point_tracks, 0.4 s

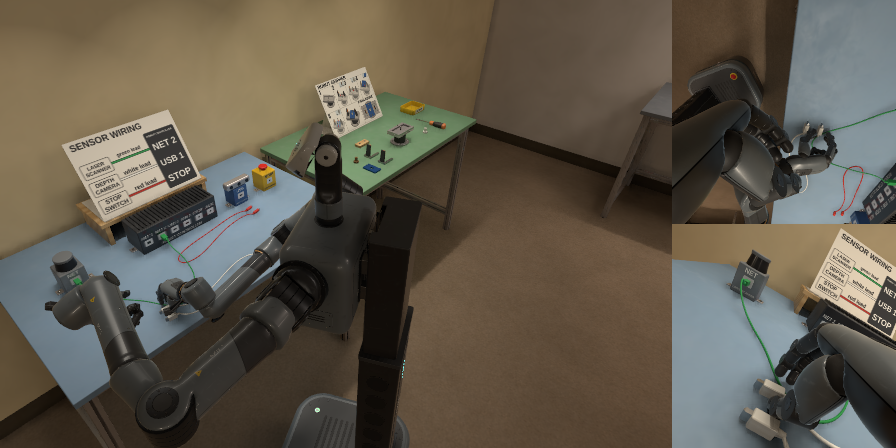R -536 258 1437, -34 67 65, -63 -68 37, 24, tips 17 27 123, 25 68 124, 6 68 125, -13 40 67. L -540 204 1178, 2 -38 92, -21 -91 -37, 26, tips 17 -25 123, 25 -68 125, 6 -68 125, -13 -40 66. Base. Camera 1091, 0 -80 -60
0: (170.6, 281.9, 1.358)
1: (170.2, 309.3, 1.429)
2: (163.3, 299.0, 1.445)
3: (0.017, 0.027, 0.123)
4: (0.025, 0.068, 0.124)
5: (0.006, 0.068, 0.125)
6: (-0.013, 0.040, 0.067)
10: (105.2, 328.5, 1.067)
11: (124.6, 293.5, 1.169)
12: (131.3, 308.3, 1.186)
13: (0.017, -0.025, 0.123)
14: (0.025, -0.068, 0.125)
15: (0.006, -0.068, 0.125)
16: (-0.013, -0.040, 0.066)
base: (0.000, 0.000, 0.000)

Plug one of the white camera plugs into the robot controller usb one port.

0: (170.9, 282.7, 1.360)
1: (169.9, 309.1, 1.432)
2: (164.3, 300.7, 1.445)
3: (0.016, 0.031, 0.124)
4: (0.025, 0.064, 0.124)
5: (0.006, 0.063, 0.125)
10: (105.1, 328.5, 1.067)
11: (124.5, 293.5, 1.170)
12: (131.2, 308.4, 1.187)
